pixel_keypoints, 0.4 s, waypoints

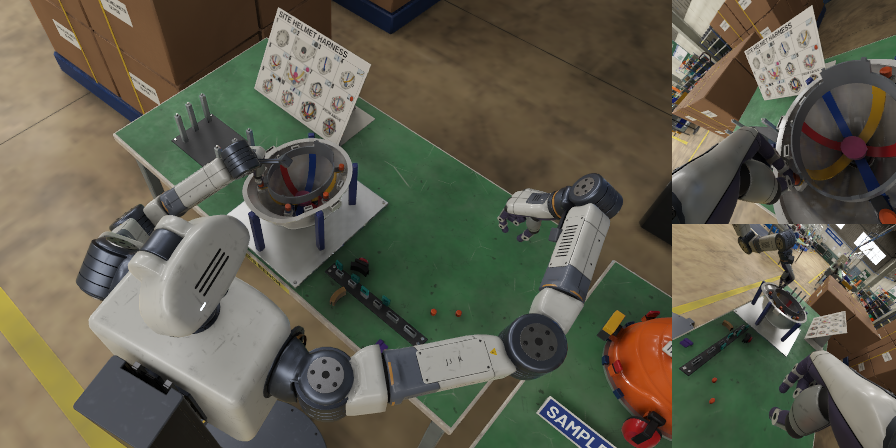R 391 18 1220, 0 57 82, -79 -51 35, 11, tips 15 28 125, 16 65 125, 6 44 74, -10 41 66, -22 39 59. L -203 -121 1474, 0 57 82, 0 82 -57, 0, tips 14 -40 124, 17 -50 125, 6 -45 65, -10 -42 57, -22 -41 52. Base. Camera 2113, 0 -56 -83

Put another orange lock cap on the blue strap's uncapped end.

R691462500682517499668504501t500500500i500501500m500500500r500500500l500500500 L418384499423436497424422501t500512500i498483501m500501508r500503506l501502506 B500500500
